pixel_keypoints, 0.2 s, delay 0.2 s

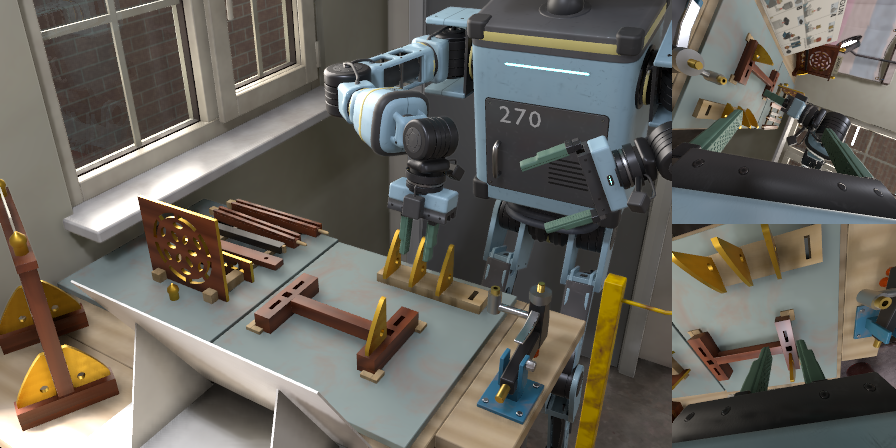R 144 47 1226, -7 91 40, 83 27 -48, 35. L 331 -45 1107, -88 31 36, -44 -82 -38, 110. Base. Camera 824, -5 -87 -49

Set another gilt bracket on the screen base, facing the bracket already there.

R609438563593519566619528566 L778419500689406500715505500 B500500500
